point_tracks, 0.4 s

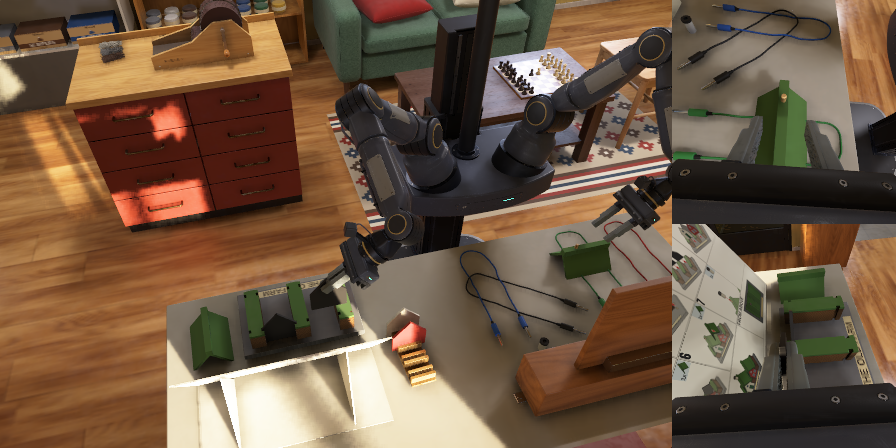R -21 138 1209, -74 59 33, -22 -68 70, 5. L 699 16 1410, -68 62 40, -21 -68 70, 46. Base. Camera 1148, -4 -71 -70
0: (366.4, 254.4, 1.169)
1: (327.0, 289.0, 1.200)
2: (324.6, 280.5, 1.218)
10: (643.7, 199.9, 1.362)
11: (595.3, 220.4, 1.433)
12: (609.3, 237.8, 1.387)
base: (0.000, 0.000, 0.000)

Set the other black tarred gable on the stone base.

0: (358.6, 265.6, 1.211)
1: (320.5, 298.0, 1.243)
2: (318.8, 291.3, 1.257)
10: (643.7, 199.9, 1.362)
11: (595.2, 220.5, 1.433)
12: (609.3, 237.9, 1.387)
